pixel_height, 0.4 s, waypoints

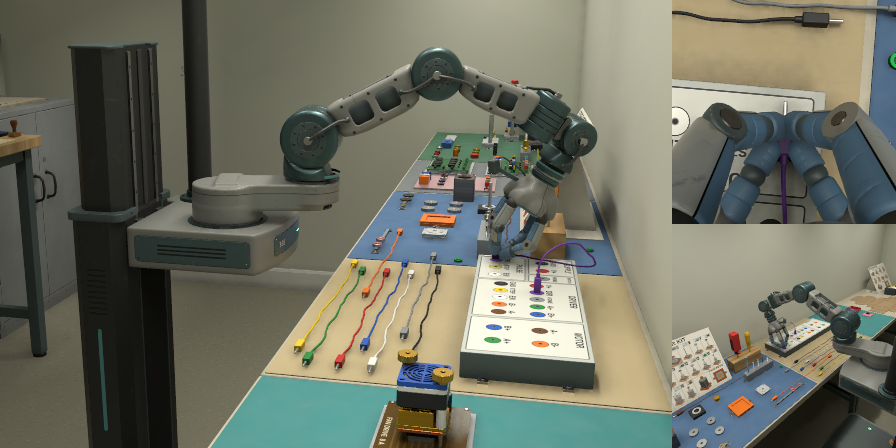R 326 458 1628, -48 87 6, 70 34 63, 7, tips 0 -8 157, 9 0 157, 0 18 155, -17 0 155. Base. Camera 525, 0 24 97, 100 -1 0

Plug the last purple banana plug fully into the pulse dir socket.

R500227109500500500493t500515492i479500486m500482490r517500491 B500500500
